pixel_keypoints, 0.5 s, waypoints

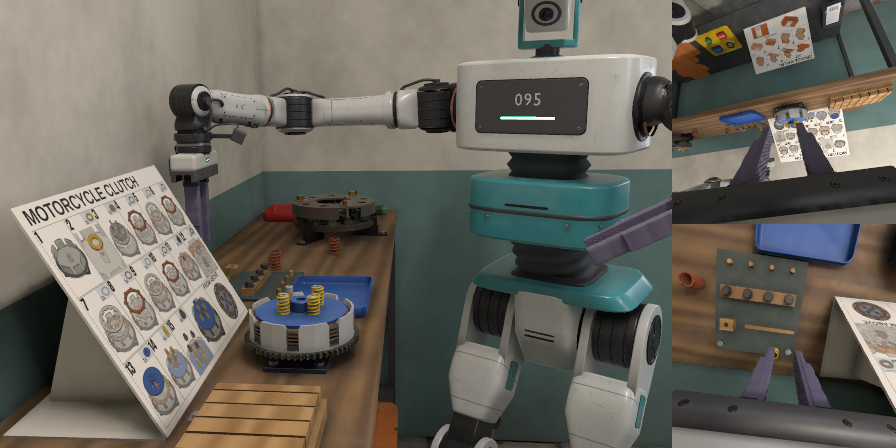R -258 30 1199, 2 98 19, -12 20 -97, 30. L 334 31 807, -82 45 36, -30 20 -93, 40. Base. Camera 1196, -2 -98 -20

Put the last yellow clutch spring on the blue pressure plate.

R350460523358546523350556524 L852470500 B500500500
